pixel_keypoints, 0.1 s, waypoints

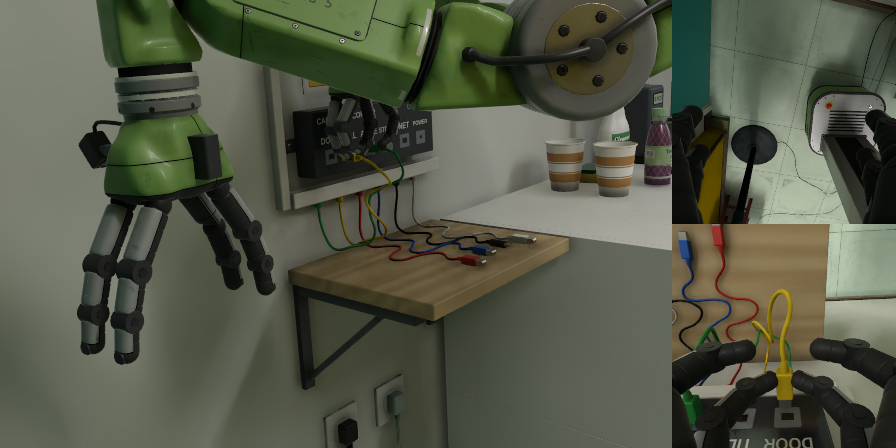R 42 -112 1127, 7 97 24, -71 22 -67, 38, tips 18 -27 131, 18 27 131, -18 13 144, -18 -13 145. L -117 64 558, 7 97 24, 56 -24 79, 126, tips 18 74 147, 18 -74 147, -18 -74 147, -18 74 147. Base. Camera 353, -7 -97 -24

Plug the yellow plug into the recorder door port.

R513279510530388511504397508t500500500i500500500m500482492r500518492 L331394500412579500275670501 B500500500
